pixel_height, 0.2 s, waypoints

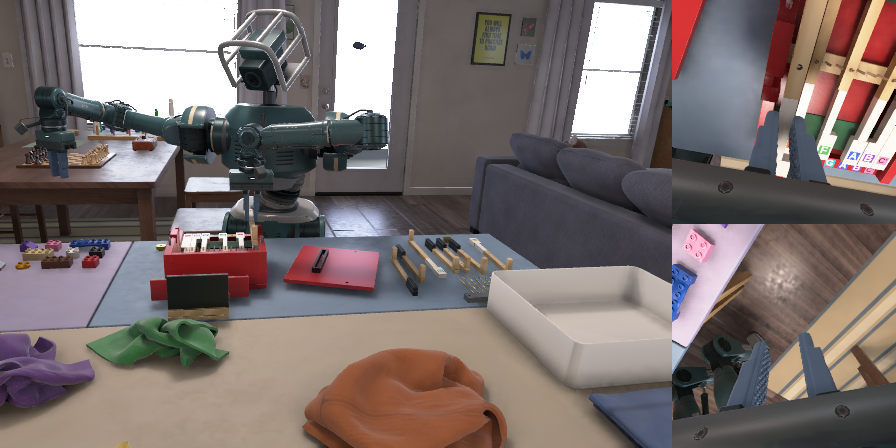R -776 331 1435, 0 100 1, -89 0 47, 28. L -207 392 1292, -1 100 -1, -98 -1 -20, 12. Base. Camera 507, 1 30 95, 100 -4 0

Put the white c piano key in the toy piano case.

L250216111500500500488 B500500500
